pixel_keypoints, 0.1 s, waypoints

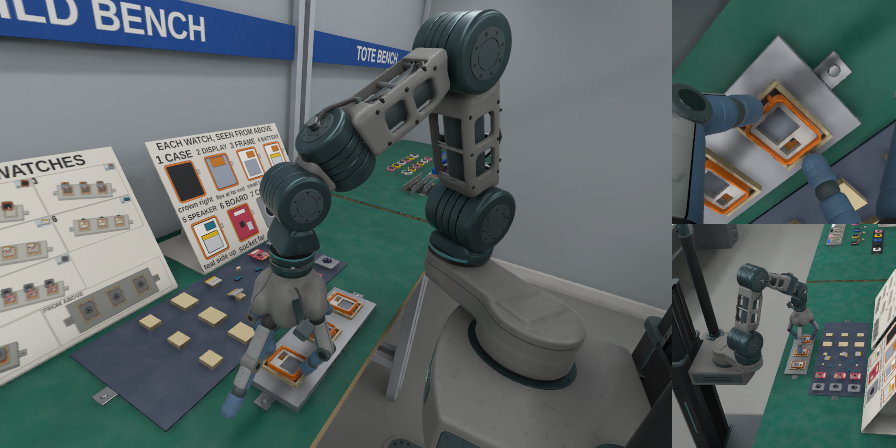R -74 200 536, -9 90 43, -87 -28 41, 50, tips 0 -35 158, 119 0 143, 0 35 158, -117 0 144. Base. Camera 1253, 9 -90 -42

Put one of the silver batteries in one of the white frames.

R454577492471690490432659494t500500500i504500496m500500500r493500495 B500500500
